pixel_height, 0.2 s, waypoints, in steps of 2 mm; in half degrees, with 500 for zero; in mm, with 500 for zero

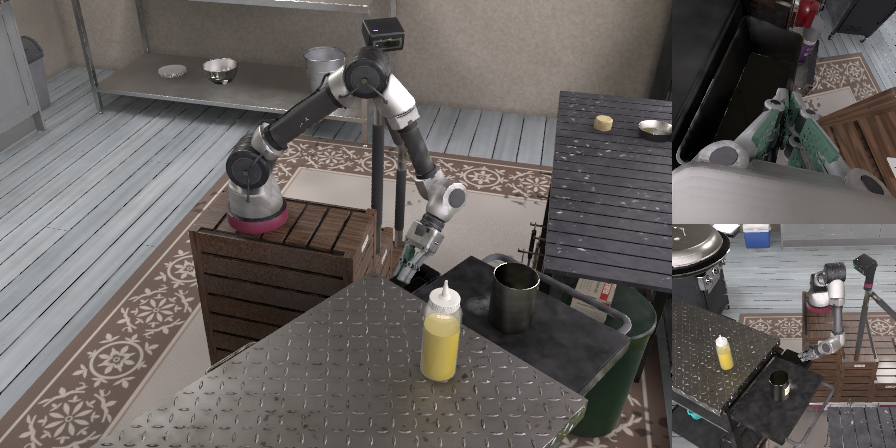R 161 1106 1405, -50 72 -48, -68 1 73, 3. Camera 1948, -1 56 83, 100 2 0

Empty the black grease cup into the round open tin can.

R406265433499500500498
